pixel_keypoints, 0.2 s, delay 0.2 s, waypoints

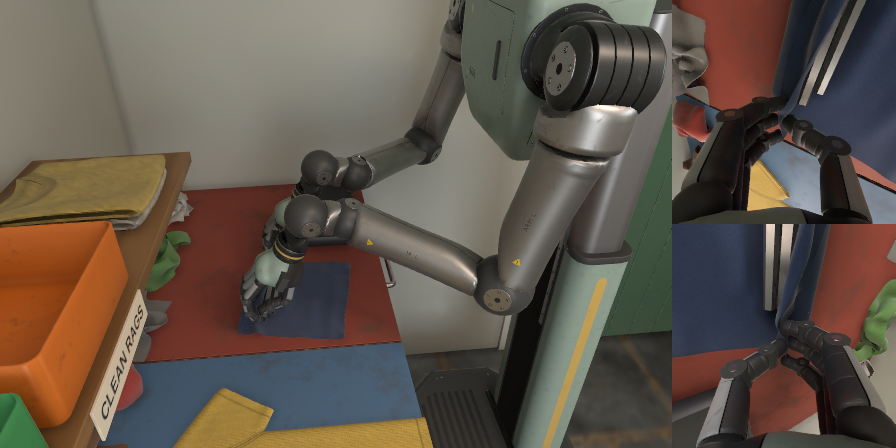R -134 62 1133, -43 76 49, -89 -27 -36, 0, tips 0 -5 143, 23 6 145, 0 12 147, -23 2 143. L -151 163 967, -43 75 50, 89 26 37, 2, tips 0 7 142, 23 -6 144, 0 -12 146, -23 -5 145. Base. Camera 1511, -3 -84 -54

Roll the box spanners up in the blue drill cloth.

R466486506451548506443544507t500512494i500497498m500489496r500499499 L451565506432630504424627507t500490495i500503498m500509497r500504498 B499500500
